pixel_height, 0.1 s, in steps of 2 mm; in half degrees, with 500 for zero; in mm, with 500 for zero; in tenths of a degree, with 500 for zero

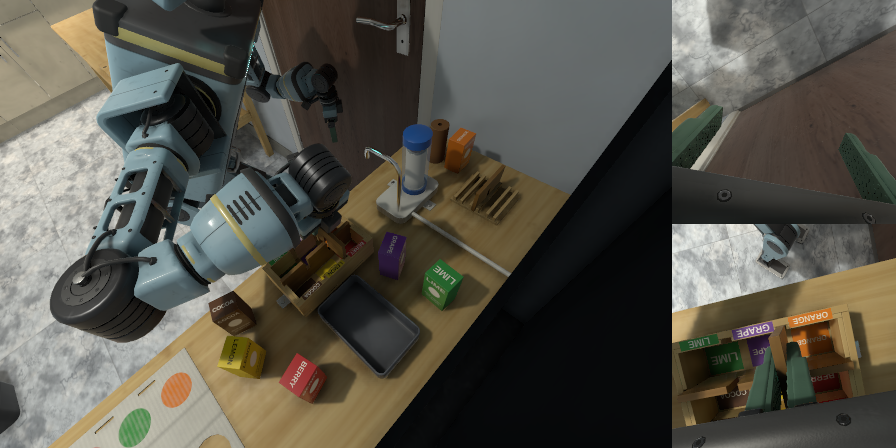R -120 520 369, -23 94 24, 73 0 69, 7. L -125 768 1001, 0 100 0, -3 0 100, 110. Base. Camera 1399, -12 81 58, 99 15 0

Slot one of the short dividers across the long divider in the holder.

R317227438496500497493 L333128316 B500500500
